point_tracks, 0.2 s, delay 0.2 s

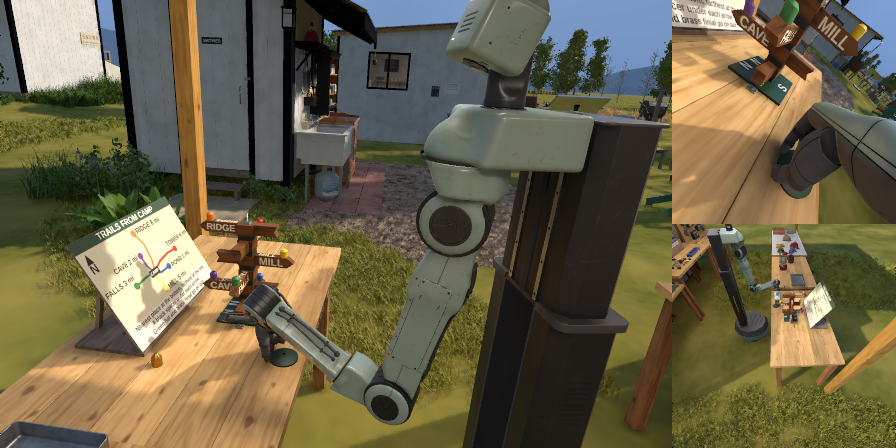R -183 350 1162, -5 93 36, 13 -35 93, 10, tips 19 35 149, 21 77 150, 8 52 89, -14 49 80. Base. Camera 740, 5 -94 -33
0: (268.3, 312.8, 1.119)
1: (267.0, 353.5, 1.148)
2: (270.0, 346.5, 1.176)
3: (0.019, 0.035, 0.149)
4: (0.021, 0.077, 0.150)
5: (0.008, 0.052, 0.089)
6: (-0.014, 0.049, 0.080)
base: (0.000, 0.000, 0.000)

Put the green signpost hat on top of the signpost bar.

0: (281.2, 315.3, 1.116)
1: (280.1, 356.1, 1.145)
2: (282.8, 348.9, 1.174)
3: (0.017, 0.034, 0.149)
4: (0.020, 0.077, 0.150)
6: (-0.014, 0.049, 0.079)
